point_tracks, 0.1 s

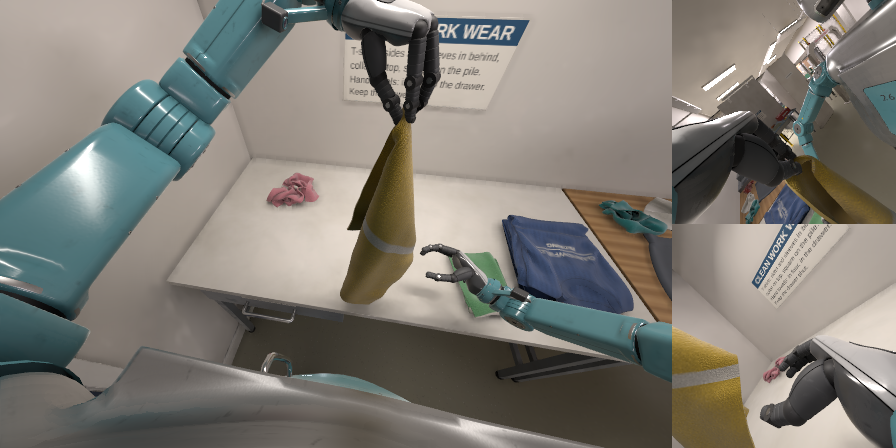R 245 101 591, -100 -5 8, 9 -76 64, 56, tips 15 11 124, 21 82 125, 4 82 125. L 96 -150 296, 34 78 53, -73 -14 67, 0, tips 20 -35 125, 22 -51 126, 5 -45 124. Base. Head 10 50. Camera 1532, 0 -64 -77
0: (475.4, 264.3, 0.581)
1: (430.4, 274.5, 0.566)
2: (425.3, 249.3, 0.615)
3: (0.015, 0.011, 0.124)
4: (0.021, 0.082, 0.125)
5: (0.004, 0.082, 0.125)
10: (388.6, -11.3, 0.232)
11: (400.7, 111.1, 0.303)
12: (415.0, 108.2, 0.290)
13: (0.020, -0.035, 0.125)
14: (0.022, -0.051, 0.126)
15: (0.005, -0.045, 0.124)
base: (0.000, 0.000, 0.000)
head: (0.176, 0.873)

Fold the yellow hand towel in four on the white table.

0: (481.2, 263.0, 0.574)
1: (435.1, 272.9, 0.563)
2: (430.1, 247.8, 0.612)
10: (381.6, -10.8, 0.232)
11: (397.4, 110.2, 0.305)
12: (411.9, 106.6, 0.292)
13: (0.020, -0.073, 0.106)
14: (0.018, -0.023, 0.111)
15: (0.005, -0.034, 0.118)
